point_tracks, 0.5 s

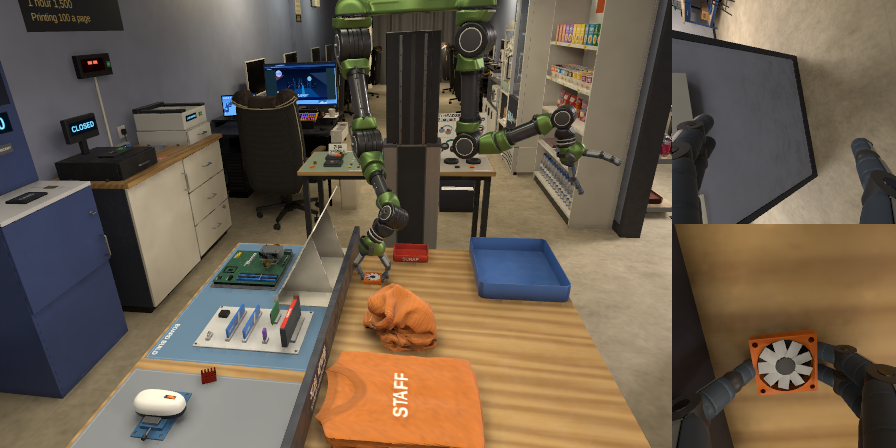R 126 180 1554, 5 92 39, 99 1 -15, 51, tips 0 -33 144, 12 35 146, -12 35 146. L 893 -162 1538, 68 72 -18, -47 61 64, 126, tips 0 75 145, 12 -74 147, -12 -74 147. Base. Camera 1624, -5 -92 -39
0: (370.9, 244.0, 1.507)
1: (361.2, 275.0, 1.559)
2: (381.8, 275.6, 1.549)
3: (0.000, -0.033, 0.144)
4: (0.012, 0.035, 0.146)
5: (-0.012, 0.035, 0.146)
10: (569.7, 151.3, 1.559)
11: (579.2, 189.4, 1.584)
12: (615.4, 160.6, 1.491)
13: (0.000, 0.075, 0.145)
14: (0.012, -0.074, 0.147)
15: (-0.012, -0.074, 0.147)
base: (0.000, 0.000, 0.000)

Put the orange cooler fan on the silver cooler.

0: (370.3, 217.3, 1.469)
1: (362.6, 250.0, 1.520)
2: (379.3, 250.3, 1.512)
3: (0.000, 0.004, 0.129)
4: (0.012, 0.001, 0.135)
5: (-0.012, 0.001, 0.135)
10: (569.7, 151.3, 1.559)
11: (579.2, 189.4, 1.584)
12: (615.3, 160.5, 1.491)
